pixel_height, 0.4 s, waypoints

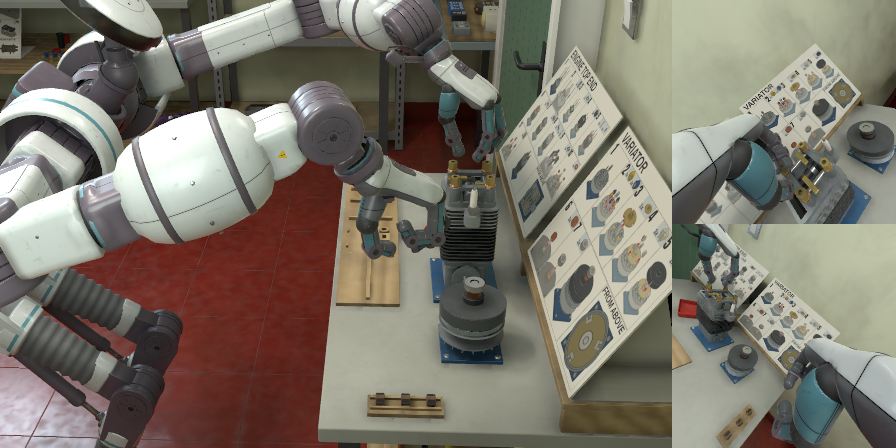R 86 609 984, 0 100 0, 96 0 29, 9, tips 24 37 133, 26 79 135, 9 54 93. L 235 633 1390, 4 100 -2, -92 5 40, 18, tips 21 -39 153, 33 -77 154, 9 -78 154. Base. Camera 896, -1 49 87, 100 1 0

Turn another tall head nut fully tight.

R403254287500500500501t500500500i500500500m500500500 L476147264501448499501t500500500i500500500m500500500
